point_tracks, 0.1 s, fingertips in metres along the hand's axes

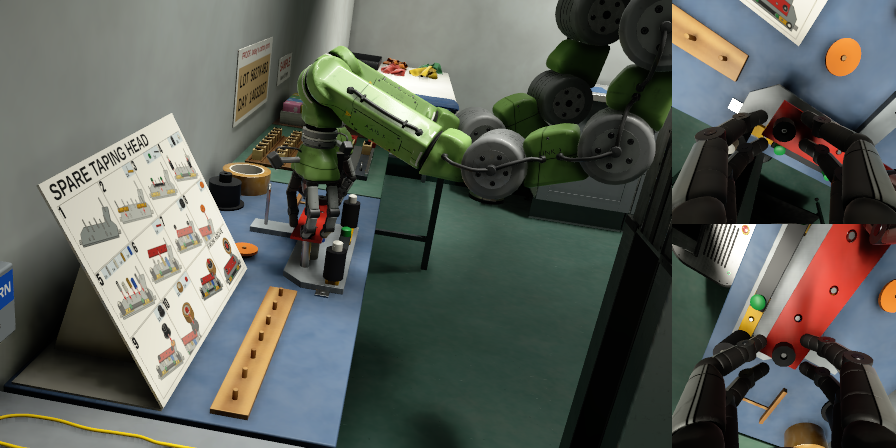R -28 -57 1366, -13 93 35, -89 5 -45, 36, tips 19 -26 147, 18 26 146, -18 26 146, -18 -26 147. L -48 2 1202, -13 93 35, -42 -37 83, 36, tips 18 26 147, 18 -26 146, -18 -27 147, -18 26 147. Base. Camera 525, 13 -93 -35
0: (328.3, 137.5, 1.325)
1: (333.5, 194.7, 1.379)
2: (308.4, 195.5, 1.354)
3 thumb: (0.019, -0.026, 0.147)
4 index: (0.018, 0.026, 0.146)
5 middle: (-0.018, 0.026, 0.146)
6 ring: (-0.018, -0.026, 0.147)
10: (315.8, 159.7, 1.159)
11: (302.0, 218.5, 1.225)
12: (314.3, 230.2, 1.179)
13 thumb: (0.018, 0.026, 0.147)
14 index: (0.018, -0.026, 0.146)
15 middle: (-0.018, -0.027, 0.147)
16 ring: (-0.018, 0.026, 0.147)
base: (0.000, 0.000, 0.000)

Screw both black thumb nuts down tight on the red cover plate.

0: (328.1, 137.4, 1.324)
1: (329.5, 192.5, 1.388)
2: (312.3, 197.5, 1.344)
3 thumb: (0.019, -0.027, 0.147)
4 index: (0.018, 0.027, 0.146)
10: (315.6, 160.1, 1.160)
11: (296.0, 219.8, 1.217)
12: (320.1, 229.6, 1.187)
15 middle: (-0.018, -0.026, 0.146)
